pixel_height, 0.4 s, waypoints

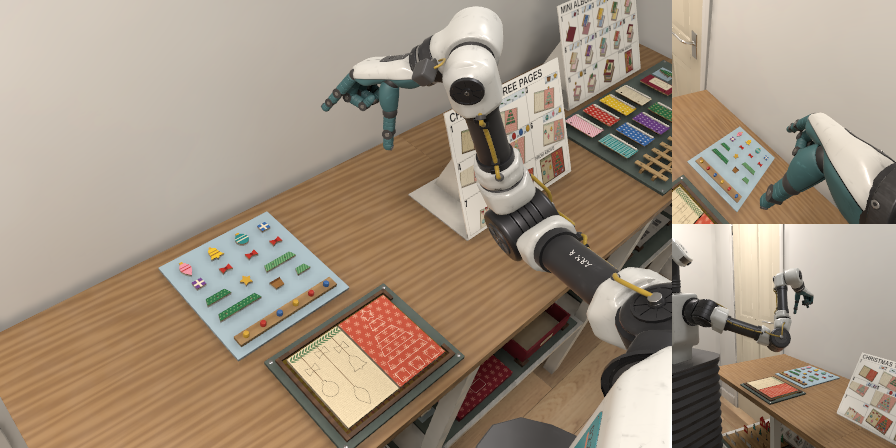R 86 574 795, -22 98 -5, -83 -16 53, 72, tips 15 -12 123, 15 106 124, 6 44 74, -10 40 67, -21 39 60. Base. Camera 1008, 6 71 70, 100 -9 0

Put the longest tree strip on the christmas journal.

R295161314489525504499t500500500i500500500m500500500r500500500l499500500 B500500500
